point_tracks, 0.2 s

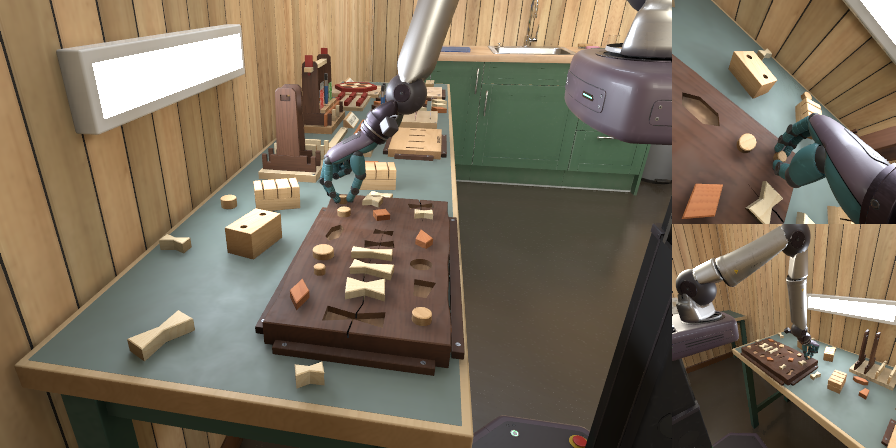R 14 -58 985, -1 90 44, -99 -6 10, 11, tips 15 33 124, 24 58 124, 6 60 125, -10 43 55, -22 42 51. Base. Camera 429, -1 -90 -43
0: (343.2, 137.7, 0.933)
1: (349.5, 195.2, 0.984)
2: (334.5, 194.4, 0.987)
3: (0.015, 0.033, 0.124)
4: (0.024, 0.058, 0.124)
5: (0.006, 0.060, 0.125)
6: (-0.010, 0.043, 0.055)
7: (-0.022, 0.042, 0.051)
base: (0.000, 0.000, 0.000)

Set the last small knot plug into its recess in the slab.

0: (343.1, 137.7, 0.933)
1: (350.6, 195.3, 0.984)
2: (333.3, 194.4, 0.987)
3: (0.015, 0.030, 0.124)
4: (0.024, 0.062, 0.124)
5: (0.006, 0.063, 0.125)
6: (-0.010, 0.044, 0.055)
7: (-0.022, 0.041, 0.051)
